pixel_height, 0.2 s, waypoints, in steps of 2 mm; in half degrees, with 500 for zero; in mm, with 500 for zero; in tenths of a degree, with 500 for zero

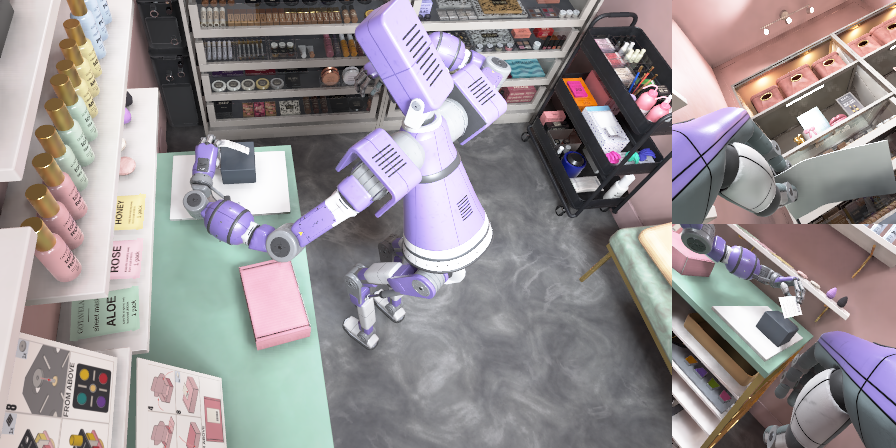R 209 1188 1300, -23 97 -12, -86 -26 -44, 30, tips 15 25 124, 21 69 125, 4 69 125, -13 69 122. L -270 1194 1035, 7 41 91, -3 91 -41, 0, tips 16 -42 124, 22 -52 125, 4 -52 125, -12 -47 122. Base. Camera 2180, 7 84 54, 100 -8 0

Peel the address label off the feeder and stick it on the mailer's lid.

R367091496500501500500t500500500i500500500m500500500r500500500 L218137507t502481492i498513495m501506497r500500500 B500500500
